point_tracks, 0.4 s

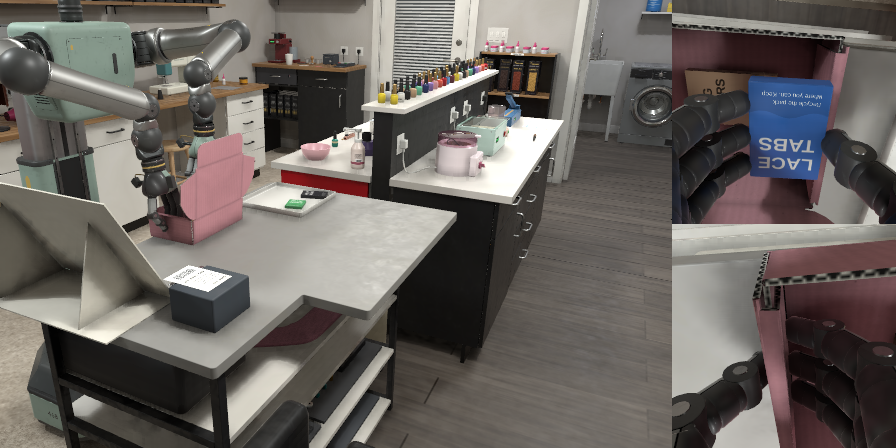R -452 0 1494, 14 95 29, 44 -32 84, 4, tips 0 -13 145, 23 9 147, 0 8 145, -23 9 146. L -375 -116 1629, -1 93 36, 44 -32 84, 44, tips 0 33 145, 23 -29 146, 0 -28 147, -23 -28 147. Base. Camera 588, 1 -93 -36
0: (156.2, 179.7, 1.459)
1: (163.5, 224.4, 1.484)
2: (169.6, 221.6, 1.504)
3: (0.000, -0.013, 0.145)
4: (0.023, 0.009, 0.147)
5: (0.000, 0.008, 0.145)
6: (-0.023, 0.009, 0.146)
10: (204.1, 143.0, 1.586)
11: (213.8, 180.6, 1.656)
12: (200.0, 186.2, 1.603)
13: (0.000, 0.033, 0.145)
14: (0.023, -0.029, 0.146)
15: (0.000, -0.028, 0.147)
16: (-0.023, -0.028, 0.147)
base: (0.000, 0.000, 0.000)

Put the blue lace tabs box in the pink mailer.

0: (156.1, 179.7, 1.459)
1: (163.8, 224.2, 1.485)
2: (169.0, 221.8, 1.502)
3: (0.000, 0.007, 0.135)
4: (0.023, 0.000, 0.143)
5: (0.000, -0.008, 0.137)
6: (-0.023, 0.000, 0.143)
10: (196.6, 161.9, 1.549)
11: (205.5, 200.3, 1.613)
12: (194.6, 205.2, 1.572)
13: (0.000, 0.024, 0.143)
14: (0.023, -0.024, 0.146)
15: (0.000, -0.024, 0.146)
16: (-0.023, -0.022, 0.146)
